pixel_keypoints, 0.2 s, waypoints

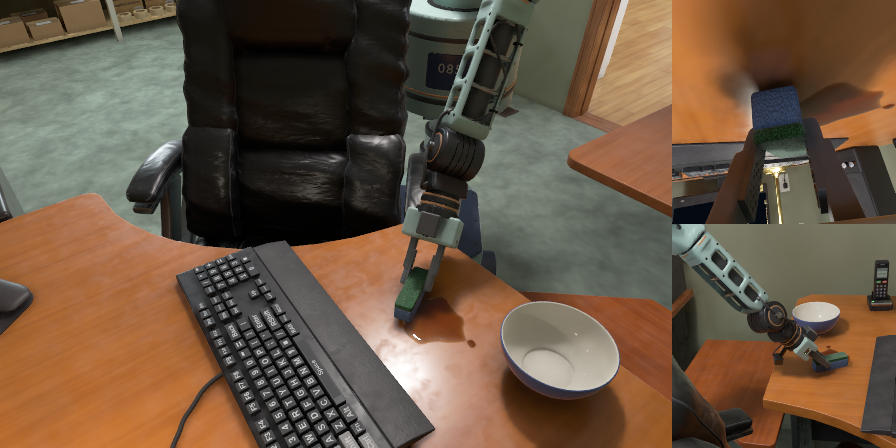R 128 108 827, -28 96 -1, 89 26 -37, 28. Camera 624, -3 -78 -63

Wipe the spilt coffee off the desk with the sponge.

R596498504565597501587609505
